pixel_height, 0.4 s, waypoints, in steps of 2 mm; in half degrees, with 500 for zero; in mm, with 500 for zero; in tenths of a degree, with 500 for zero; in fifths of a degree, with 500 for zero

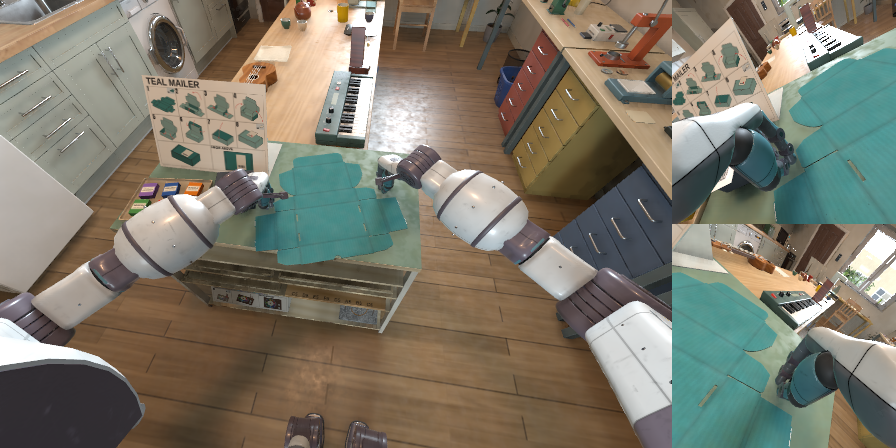R 163 671 622, -2 100 8, -17 -9 98, 0, tips 21 50 153, 30 65 155, 6 63 154. L -227 674 550, -1 100 9, 18 9 -98, 0, tips 20 -52 148, 35 -56 152, 6 -59 152. Base. Head 8 55. Camera 1502, 0 82 57, 100 0 0

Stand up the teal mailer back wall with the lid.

R382190409500500500500t500501499i500497499m500501499 L267206409500500500505t500514503i496491504m500496502 B500500500 E500499
